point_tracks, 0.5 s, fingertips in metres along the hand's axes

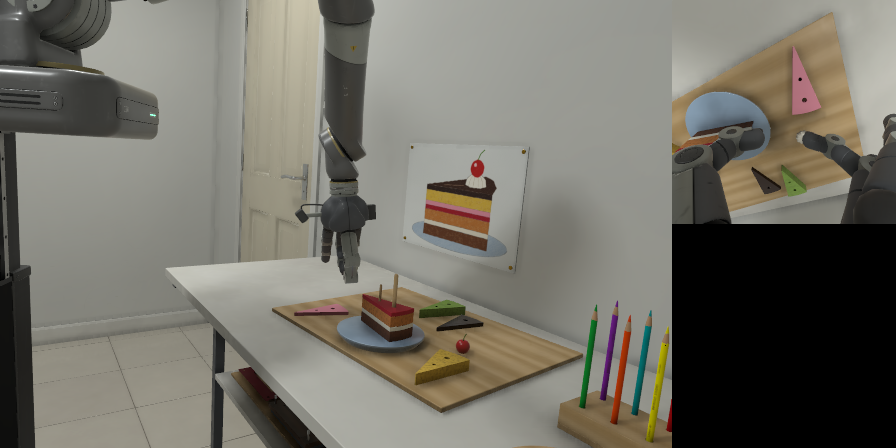R 22 111 1051, 3 98 18, -13 -18 98, 46, tips 0 -36 158, 30 124 157, 0 33 160, -30 122 159. Base. Camera 365, 6 -99 -15
0: (343.9, 219.9, 1.029)
1: (348.1, 279.9, 1.019)
2: (343.3, 271.3, 1.083)
3 thumb: (0.000, -0.036, 0.158)
4 index: (0.030, 0.124, 0.157)
5 middle: (0.000, 0.033, 0.160)
6 ring: (-0.030, 0.122, 0.159)
base: (0.000, 0.000, 0.000)

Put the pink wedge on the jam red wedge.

0: (327.1, 238.7, 1.066)
1: (338.4, 295.5, 1.065)
2: (325.7, 286.4, 1.124)
6 ring: (-0.030, 0.126, 0.155)
